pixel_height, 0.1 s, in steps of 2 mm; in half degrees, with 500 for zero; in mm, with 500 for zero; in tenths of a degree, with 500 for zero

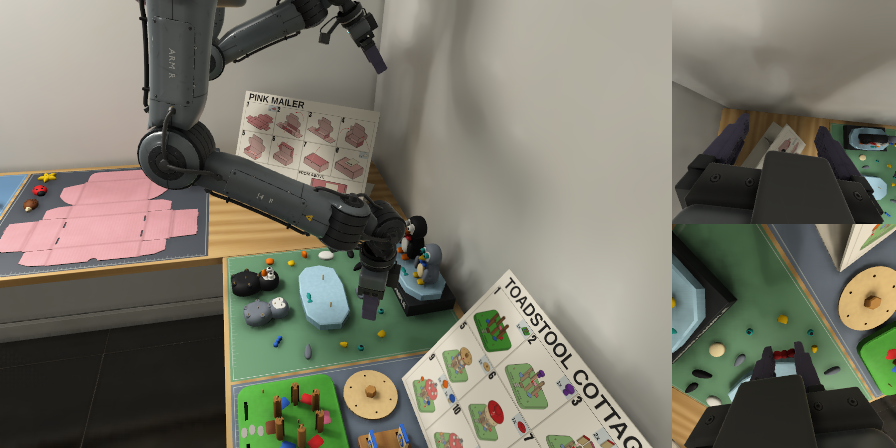R 102 659 620, 0 100 0, -25 0 -97, 29. L 123 334 1204, 55 83 9, 15 0 -99, 94. Base. Camera 1514, 3 59 81, 100 -5 0

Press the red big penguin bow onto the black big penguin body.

R343295427500487500472 L375061590
